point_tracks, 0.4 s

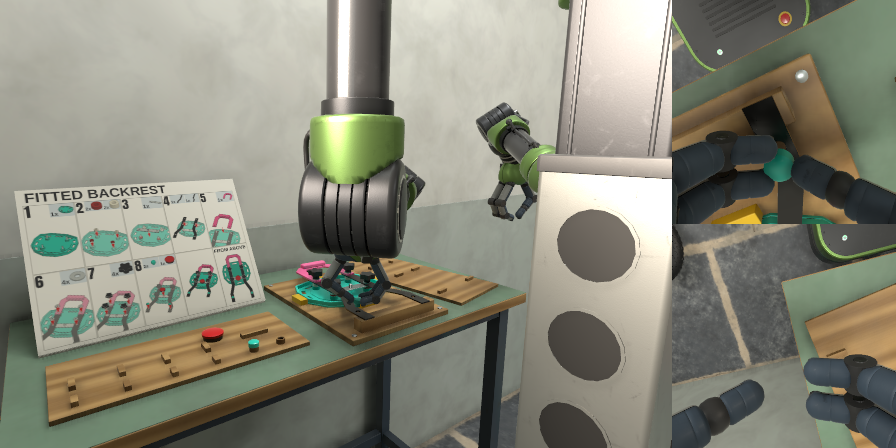R 428 -11 1039, 0 98 20, -90 9 -43, 23, tips 0 -20 129, 12 20 131, -12 20 131. L 38 150 806, -1 98 18, -100 0 -8, 8, tips 0 13 129, 12 -13 130, -12 -12 130. Base. Camera 355, 0 -98 -19
0: (515.7, 168.5, 1.016)
1: (518.1, 217.6, 1.049)
2: (505.3, 219.1, 1.030)
3: (0.000, -0.020, 0.129)
4: (0.012, 0.020, 0.131)
5: (-0.012, 0.020, 0.131)
10: (356.7, 240.7, 0.784)
11: (347.9, 303.1, 0.805)
12: (362.7, 302.8, 0.808)
13: (0.000, 0.013, 0.129)
14: (0.012, -0.013, 0.130)
15: (-0.012, -0.012, 0.130)
base: (0.000, 0.000, 0.000)

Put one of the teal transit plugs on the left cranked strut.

0: (515.7, 168.5, 1.016)
1: (518.0, 217.5, 1.048)
2: (505.3, 219.0, 1.030)
4: (0.012, 0.019, 0.131)
5: (-0.012, 0.019, 0.131)
10: (357.9, 242.9, 0.786)
11: (351.8, 304.9, 0.808)
12: (362.3, 304.7, 0.809)
13: (0.000, 0.008, 0.127)
14: (0.012, -0.009, 0.129)
15: (-0.012, -0.008, 0.128)
